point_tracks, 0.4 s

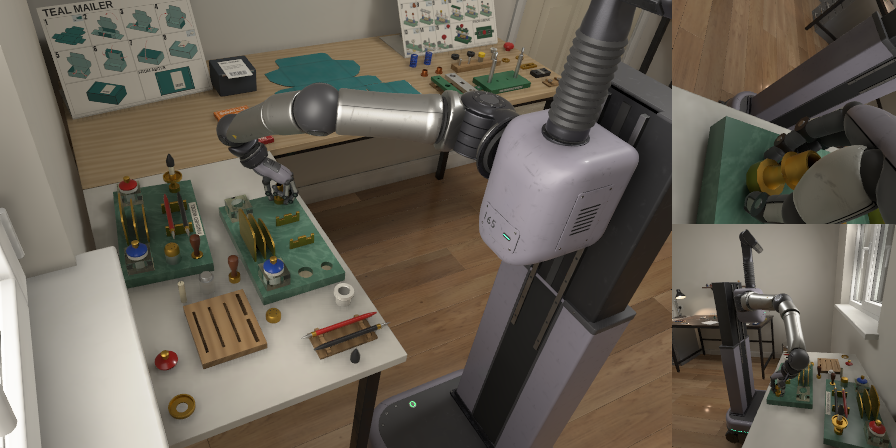R -133 -62 1313, -6 76 65, 99 14 -7, 23, tips 13 21 105, 19 56 106, 5 57 105, -8 34 55. Base. Camera 854, 6 -76 -65
0: (278.1, 153.8, 1.235)
1: (269.4, 195.4, 1.314)
2: (287.5, 197.9, 1.311)
3: (0.013, 0.021, 0.105)
4: (0.019, 0.056, 0.106)
5: (0.005, 0.057, 0.105)
6: (-0.008, 0.034, 0.055)
base: (0.000, 0.000, 0.000)

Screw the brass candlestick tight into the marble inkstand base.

0: (278.2, 153.5, 1.235)
1: (273.4, 195.9, 1.313)
2: (284.0, 197.0, 1.313)
3: (0.014, 0.037, 0.101)
4: (0.019, 0.046, 0.104)
5: (0.005, 0.049, 0.104)
6: (-0.008, 0.034, 0.053)
